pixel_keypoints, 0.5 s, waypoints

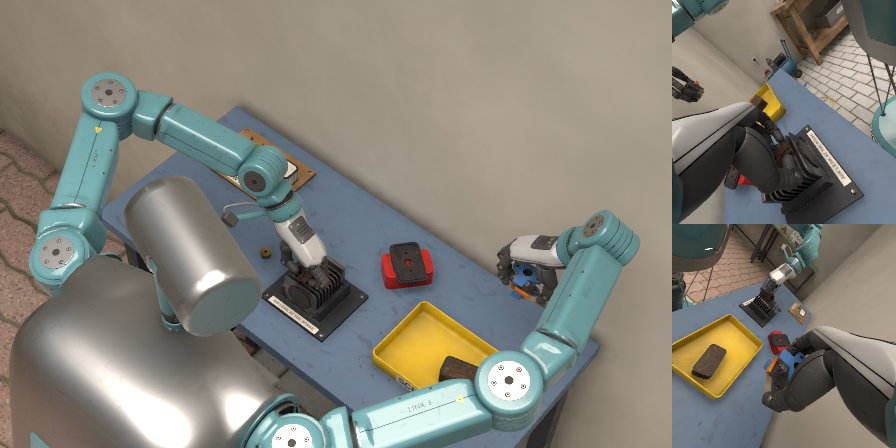R 307 102 1824, -1 63 78, -77 -50 39, 49, tips 15 14 124, 21 78 126, 4 79 126. L -55 97 1968, -1 62 78, -75 -52 41, 14, tips 18 -27 106, 17 -67 108, 6 -43 75. Base. Camera 1680, 1 -63 -78

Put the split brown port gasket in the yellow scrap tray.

R697524500700604502673578498t500510499i500493499m500496499 L467518500463575499473586501t500495501i501509500m500500500 B500500500
